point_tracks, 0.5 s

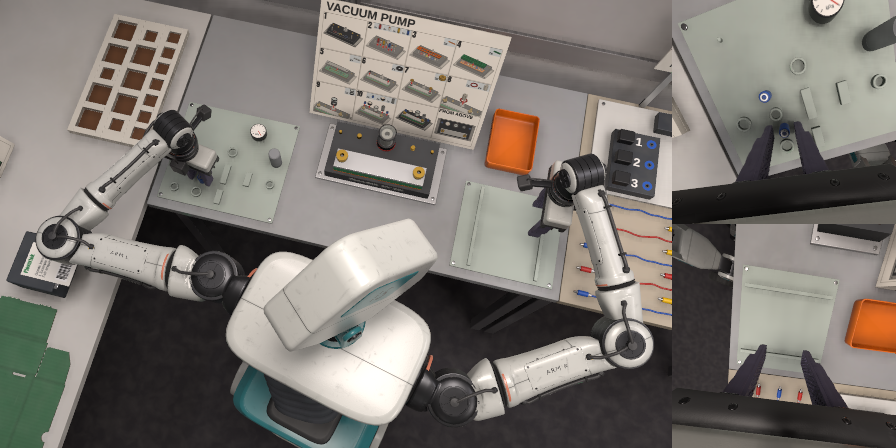R 437 -12 1346, 0 30 95, 24 -93 29, 56. L -325 -113 1488, 0 29 96, 92 38 -12, 33. Base. Camera 2267, -1 -29 -96
0: (554.9, 198.8, 1.232)
1: (533.7, 233.7, 1.335)
2: (538.9, 201.2, 1.357)
10: (188.0, 155.9, 1.374)
11: (209.3, 179.9, 1.485)
12: (189.5, 171.7, 1.492)
base: (0.000, 0.000, 0.000)

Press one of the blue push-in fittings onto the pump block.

0: (555.0, 198.9, 1.231)
1: (533.8, 233.8, 1.335)
2: (538.9, 201.3, 1.357)
10: (187.1, 153.7, 1.361)
11: (202.5, 175.4, 1.475)
12: (194.9, 172.2, 1.477)
